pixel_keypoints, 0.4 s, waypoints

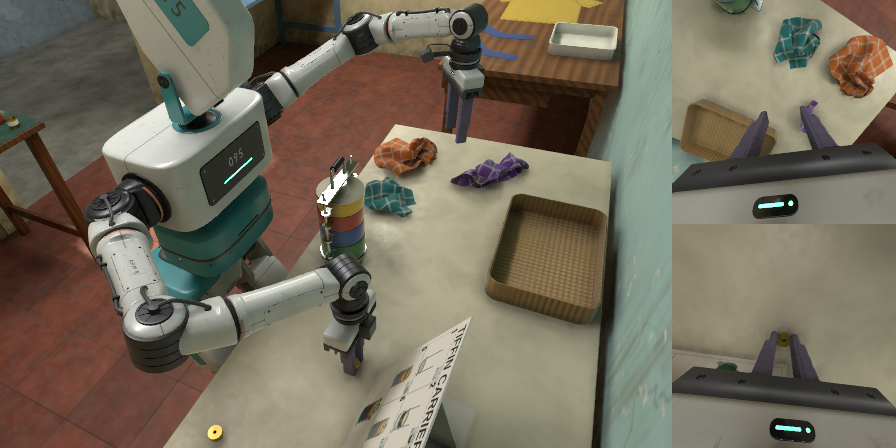R 35 280 946, 6 75 66, 46 -61 65, 24. L 294 -229 1145, 7 74 66, -16 -65 74, 60. Base. Camera 855, -6 -75 -66

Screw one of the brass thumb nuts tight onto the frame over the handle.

R501542453504617459507597454 L623291500 B500500500
